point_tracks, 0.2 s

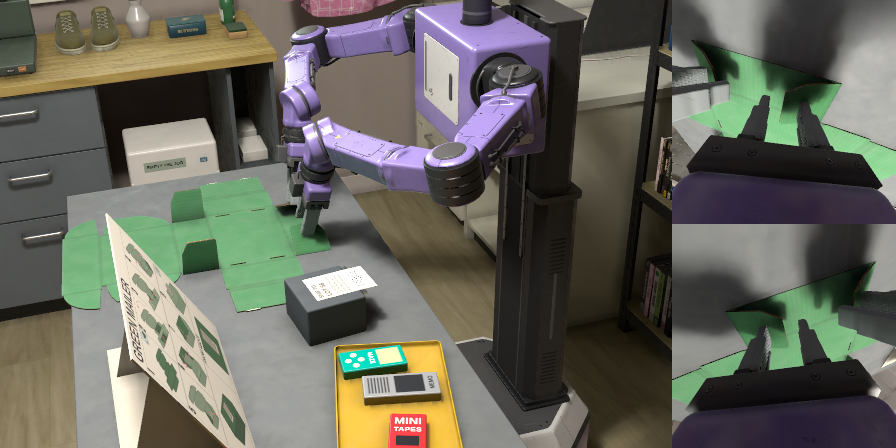R -90 -57 1985, -6 98 17, 21 18 -96, 40. L -63 -7 1887, -19 74 65, 24 67 -70, 40. Base. Camera 923, -5 -88 -47
0: (297.0, 142.3, 1.964)
1: (291.9, 194.8, 2.013)
2: (296.5, 199.1, 1.956)
10: (314.5, 175.1, 1.809)
11: (307.6, 229.4, 1.866)
12: (301.5, 210.1, 1.908)
base: (0.000, 0.000, 0.000)

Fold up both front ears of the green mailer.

0: (298.2, 151.1, 1.969)
1: (293.3, 204.0, 2.016)
2: (297.9, 207.7, 1.958)
10: (314.7, 183.1, 1.821)
11: (307.6, 235.9, 1.881)
12: (301.4, 216.0, 1.922)
